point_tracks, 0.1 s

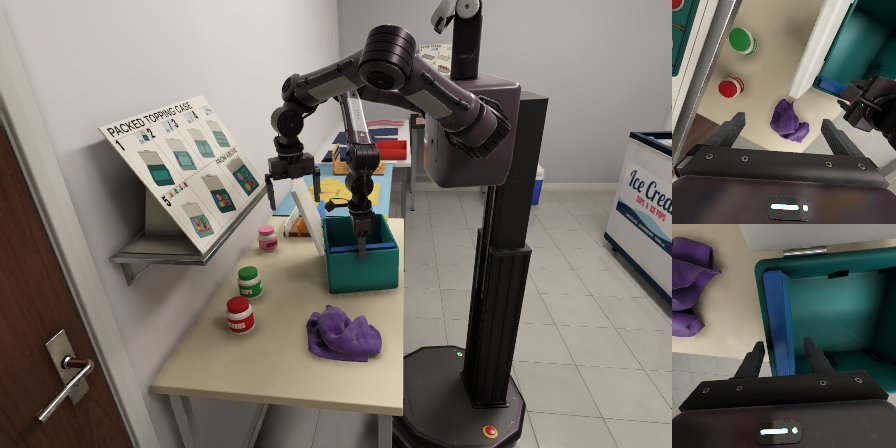R 75 73 1217, 5 89 45, -8 -45 89, 56. L -108 -61 1065, 5 90 43, 94 -20 29, 110. Base. Camera 736, -5 -90 -43
0: (358.8, 211.3, 1.163)
1: (361.5, 253.5, 1.183)
2: (358.0, 240.8, 1.251)
10: (289.8, 156.2, 1.014)
11: (317.6, 195.8, 1.085)
12: (270.4, 204.6, 1.046)
base: (0.000, 0.000, 0.000)

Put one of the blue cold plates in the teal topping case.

0: (359.1, 214.4, 1.167)
1: (361.8, 256.7, 1.184)
2: (358.3, 244.4, 1.253)
10: (289.7, 156.1, 1.014)
11: (317.5, 195.7, 1.085)
12: (270.3, 204.5, 1.046)
